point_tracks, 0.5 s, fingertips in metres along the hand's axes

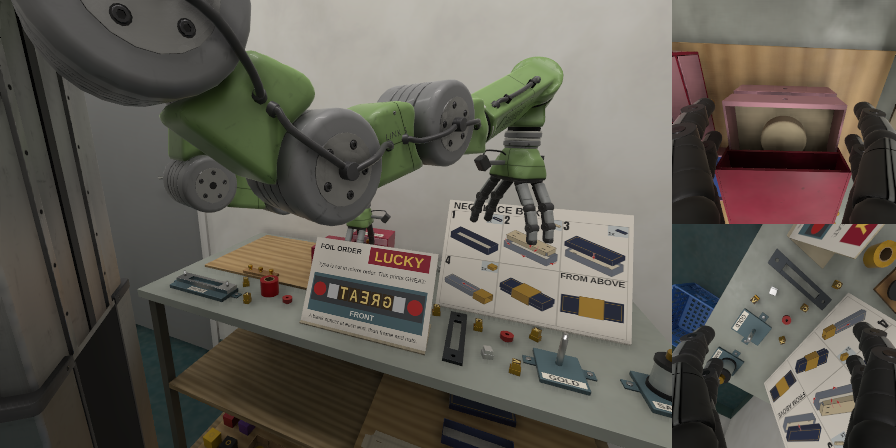R 337 2 629, -1 96 28, -28 -27 92, 126, tips 18 -74 147, 18 74 147, -18 74 147, -18 -74 147. L 73 91 1001, -1 96 29, -39 26 -88, 126, tips 18 75 147, 18 -74 147, -18 -73 147, -18 74 147. Base. Camera 456, 1 -96 -28
0: (517.1, 162.4, 0.595)
1: (538.8, 235.7, 0.562)
2: (480.7, 214.9, 0.696)
3 thumb: (0.018, -0.074, 0.147)
4 index: (0.018, 0.074, 0.147)
5 middle: (-0.018, 0.074, 0.147)
6 ring: (-0.018, -0.074, 0.147)
10: (359.6, 215.1, 0.967)
11: (350.0, 260.6, 0.937)
12: (365.5, 244.7, 1.066)
13 thumb: (0.018, 0.075, 0.147)
14 index: (0.018, -0.074, 0.147)
15 middle: (-0.018, -0.073, 0.147)
16 ring: (-0.018, 0.074, 0.147)
base: (0.000, 0.000, 0.000)

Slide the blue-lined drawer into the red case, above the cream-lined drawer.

0: (517.1, 162.4, 0.595)
1: (538.8, 235.8, 0.562)
2: (480.8, 215.0, 0.696)
10: (344.2, 189.3, 0.973)
11: (342.0, 234.4, 0.938)
12: (344.7, 220.5, 1.077)
13 thumb: (0.018, 0.074, 0.147)
14 index: (0.018, -0.073, 0.147)
15 middle: (-0.018, -0.074, 0.147)
16 ring: (-0.018, 0.073, 0.147)
